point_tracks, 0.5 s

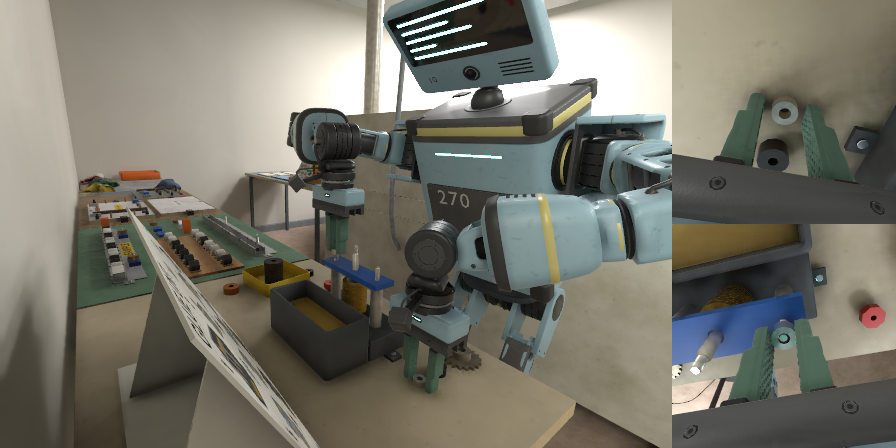R 1 45 702, -1 97 24, -60 -20 78, 19. L 132 236 535, -3 97 24, -60 -21 77, 32. Base. Camera 369, 2 -97 -24
0: (336.5, 186.5, 0.673)
1: (341.5, 247.6, 0.687)
2: (330.1, 242.8, 0.717)
10: (427.2, 304.4, 0.506)
11: (407.1, 366.0, 0.555)
12: (433.5, 384.5, 0.515)
base: (0.000, 0.000, 0.000)

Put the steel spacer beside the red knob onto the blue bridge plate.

0: (336.3, 193.7, 0.677)
1: (343.3, 255.2, 0.685)
2: (328.1, 248.5, 0.725)
10: (427.1, 304.3, 0.506)
11: (411.8, 369.2, 0.547)
12: (427.8, 380.6, 0.523)
